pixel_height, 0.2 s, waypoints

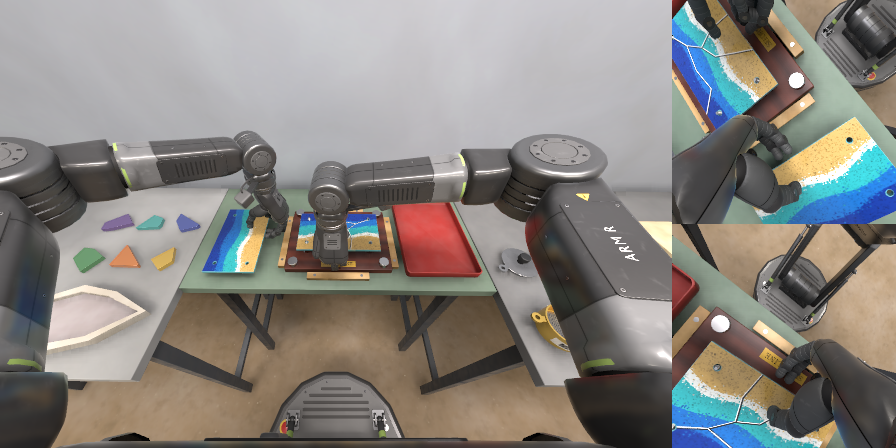R 7 464 337, 1 79 61, -1 61 -79, 36, tips 15 21 124, 24 72 125, 7 72 125, -10 40 66, -22 39 60. L -203 461 392, -62 79 1, -79 -62 0, 36, tips 15 -21 124, 24 -72 125, 6 -73 125, -10 -41 66, -21 -39 60. Base. Head 0 46. Camera 527, 0 75 66, 100 0 0

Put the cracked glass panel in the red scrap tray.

R338243054504500500499t500500500i500500500r500500500l500500500 L260228067500500500501t499501500i500500500r500500500l500500500 B500500500
